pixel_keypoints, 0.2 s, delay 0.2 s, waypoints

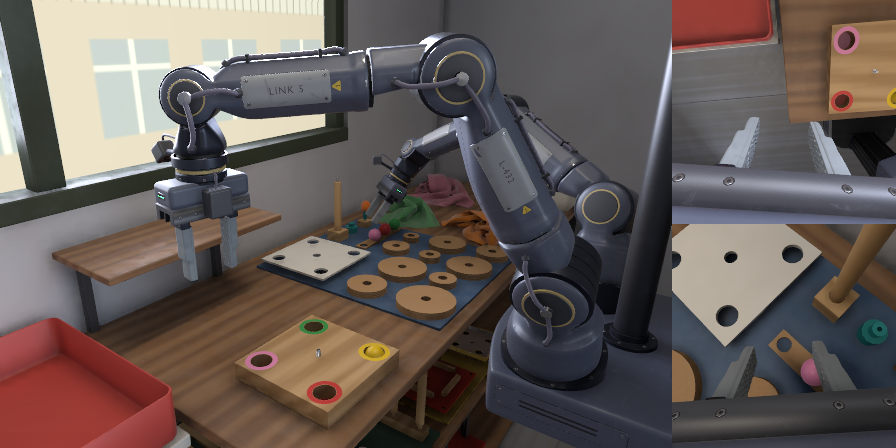R 110 -25 1518, -55 82 17, -19 -33 93, 57. L -170 54 691, 1 94 34, 73 -24 64, 50. Base. Camera 591, 0 -94 -34

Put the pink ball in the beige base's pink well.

R561447532541502533535489531 L366430500397547500351569500 B501501500
